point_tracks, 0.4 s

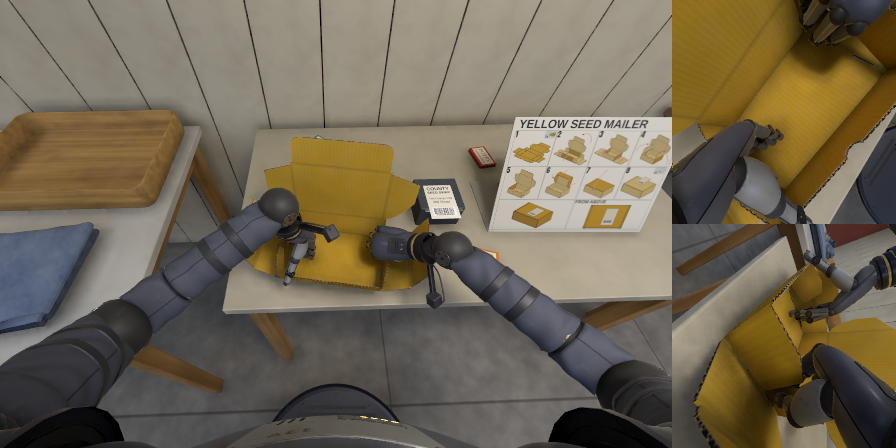R 118 64 755, 2 4 100, -100 -8 2, 0, tips 14 43 121, 19 55 126, 5 54 125, -13 53 121, -27 53 110. L -89 104 713, -18 87 47, -34 39 -86, 96, tips 15 13 123, 21 -106 124, 4 -107 126, -13 -107 121, -28 -103 103. Base. Head 0 55. Camera 686, 0 -58 -82
0: (388.8, 250.7, 0.635)
1: (385.1, 248.5, 0.754)
2: (377.3, 247.8, 0.755)
3: (0.014, 0.043, 0.121)
4: (0.019, 0.055, 0.126)
5: (0.005, 0.054, 0.125)
6: (-0.013, 0.053, 0.121)
7: (-0.027, 0.053, 0.110)
10: (304.8, 222.8, 0.657)
11: (286.6, 279.2, 0.663)
12: (308.4, 254.5, 0.762)
13: (0.015, 0.013, 0.123)
14: (0.021, -0.106, 0.124)
15: (0.004, -0.107, 0.126)
16: (-0.013, -0.107, 0.121)
17: (-0.028, -0.103, 0.103)
base: (0.000, 0.000, 0.000)
head: (0.002, 0.958)

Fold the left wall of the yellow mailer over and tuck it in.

0: (389.8, 251.2, 0.645)
1: (386.5, 250.2, 0.764)
2: (378.6, 249.5, 0.765)
3: (0.019, 0.078, 0.099)
4: (0.020, 0.032, 0.114)
5: (0.005, 0.041, 0.119)
6: (-0.012, 0.047, 0.119)
7: (-0.026, 0.049, 0.109)
10: (306.8, 219.4, 0.676)
11: (287.6, 274.3, 0.677)
12: (309.1, 252.2, 0.778)
13: (0.015, 0.012, 0.123)
15: (0.002, -0.119, 0.123)
16: (-0.012, -0.106, 0.122)
17: (-0.028, -0.104, 0.102)
